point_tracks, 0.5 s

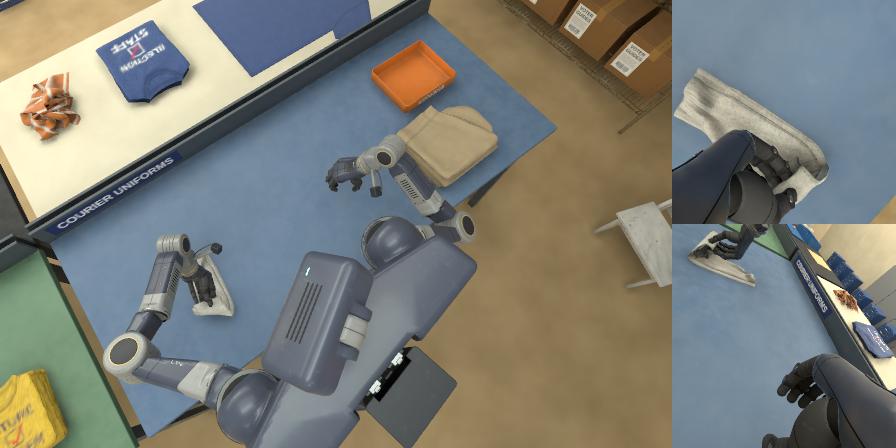R 28 -113 1146, 1 34 94, -100 -7 4, 44, tips 15 17 124, 21 76 125, 4 76 125, -13 77 122, -28 79 109. L -390 242 1137, 23 96 14, 11 12 -99, 3, tips 16 -41 122, 21 -59 124, 4 -58 124, -12 -55 122, -28 -56 109. Base. Camera 2016, -1 -33 -94
0: (344.4, 168.6, 1.033)
1: (354.2, 187.5, 1.145)
2: (333.8, 186.2, 1.147)
3: (0.015, 0.017, 0.124)
4: (0.021, 0.076, 0.125)
5: (0.004, 0.076, 0.125)
6: (-0.013, 0.077, 0.122)
7: (-0.028, 0.079, 0.109)
10: (198.4, 264.5, 1.120)
11: (208.6, 302.3, 1.126)
12: (210.3, 299.9, 1.148)
13: (0.016, -0.041, 0.122)
14: (0.021, -0.059, 0.124)
15: (0.004, -0.058, 0.124)
16: (-0.012, -0.055, 0.122)
17: (-0.028, -0.056, 0.109)
base: (0.000, 0.000, 0.000)

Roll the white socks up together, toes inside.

0: (344.4, 168.5, 1.033)
1: (354.2, 187.5, 1.145)
2: (333.8, 186.2, 1.147)
6: (-0.012, 0.077, 0.122)
7: (-0.028, 0.078, 0.109)
10: (197.1, 261.1, 1.143)
11: (208.3, 298.1, 1.133)
12: (209.9, 297.1, 1.153)
13: (0.017, -0.053, 0.117)
14: (0.021, -0.050, 0.121)
15: (0.004, -0.055, 0.123)
17: (-0.028, -0.057, 0.109)
base: (0.000, 0.000, -0.001)
